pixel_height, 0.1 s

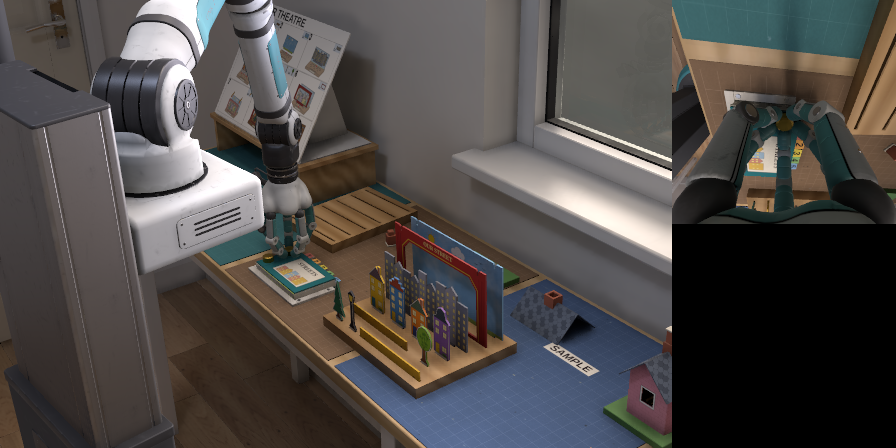R -140 892 1688, 0 100 0, 96 0 -27, 20, tips 0 -18 147, 18 -6 147, 11 15 147, -11 15 147, -18 -6 146. Base. Camera 929, -2 45 89, 100 5 0

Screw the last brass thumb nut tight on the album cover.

R288246037500500500483t500505497i492503495m495493494r505493495l508502495
